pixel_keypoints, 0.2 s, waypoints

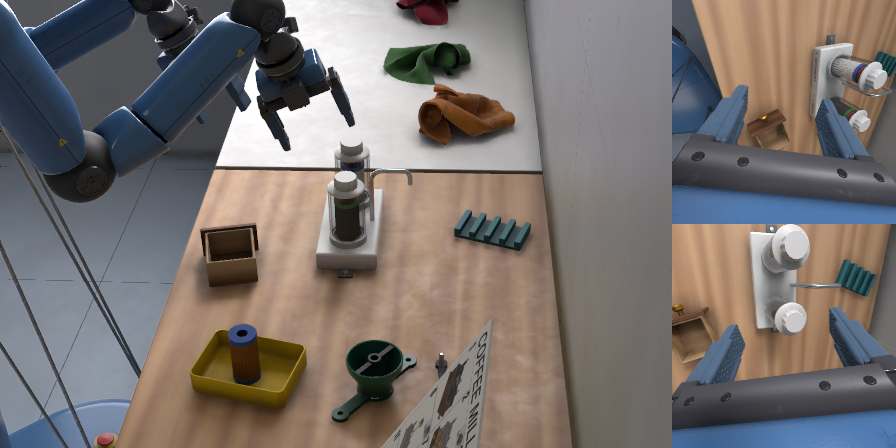R -30 -145 1637, 35 65 68, 93 -34 -14, 94. L -186 -191 1774, 46 76 47, 84 -19 -51, 75. Base. Camera 1831, -4 -82 -57

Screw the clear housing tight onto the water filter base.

R438275489439381492507337488 L348234500 B500500500
